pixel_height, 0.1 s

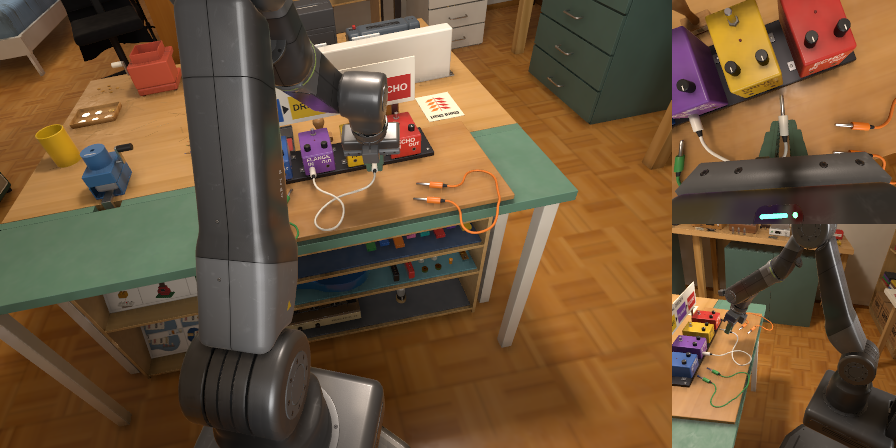R 15 553 735, 4 93 36, 99 0 -11, 12. Camera 631, -9 70 71, 99 13 0

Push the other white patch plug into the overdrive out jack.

R375165073500481500488
